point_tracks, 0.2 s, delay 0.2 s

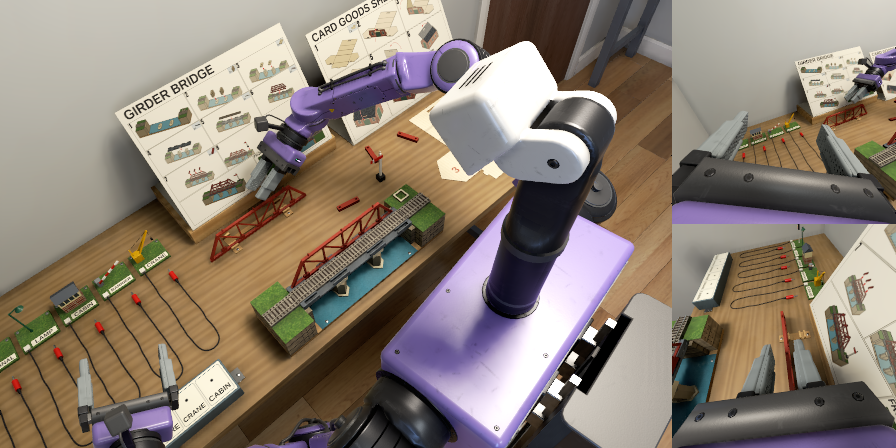R -173 -77 1115, -57 80 20, -65 -58 49, 28. L -306 202 734, -38 -67 64, 90 -10 42, 94. Base. Camera 964, -9 -58 -81
0: (286.6, 143.1, 1.091)
1: (263.2, 194.4, 1.103)
2: (250.5, 182.3, 1.126)
10: (134.0, 440.2, 0.657)
11: (165.0, 353.8, 0.758)
12: (80.3, 371.1, 0.710)
base: (0.000, 0.000, 0.000)

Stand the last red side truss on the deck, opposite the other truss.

0: (284.8, 148.6, 1.098)
1: (261.7, 199.5, 1.111)
2: (249.4, 187.4, 1.135)
